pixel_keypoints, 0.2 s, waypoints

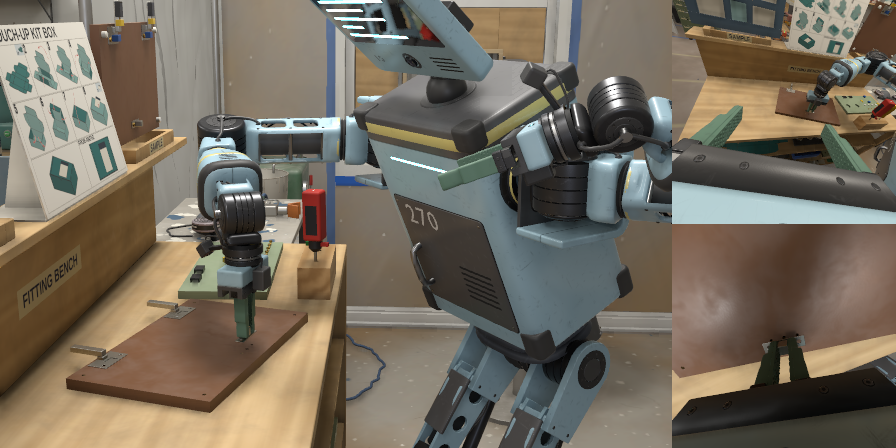R -158 182 1503, 1 97 25, 33 -24 91, 13. L 159 -68 1109, -87 31 39, 33 -22 92, 110. Base. Camera 600, 0 -97 -24

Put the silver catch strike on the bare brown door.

R407562501406662504411656497 L710373500 B500500500
